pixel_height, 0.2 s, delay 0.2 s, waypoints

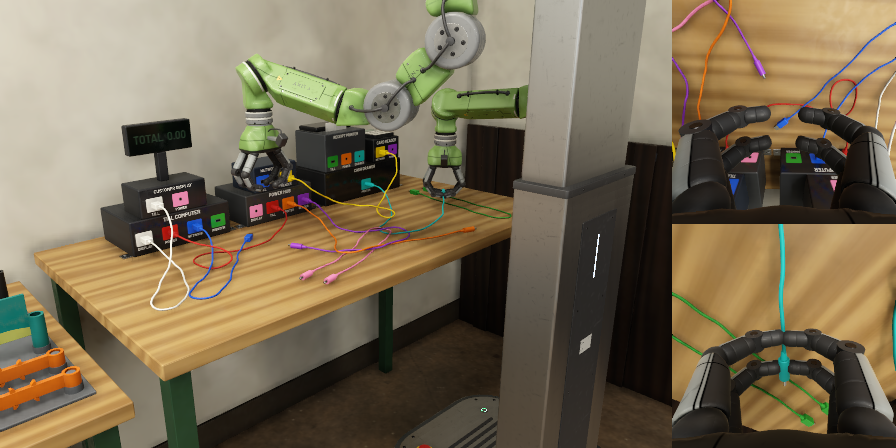R 290 438 1572, 0 100 0, -99 0 17, 0, tips 19 -5 131, 18 5 129, -18 10 130, -18 -11 130. L -173 332 1291, 0 100 0, -75 0 -66, 27, tips 18 21 131, 18 -21 131, -18 -21 131, -18 21 131. Base. Camera 477, -1 31 95, 100 2 0

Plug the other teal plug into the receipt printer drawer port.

R407168111500438500500t499526474i500464462m500461460r500540460 L263189145500501500501t500501500i500499500m500499500r500501500 B500500500
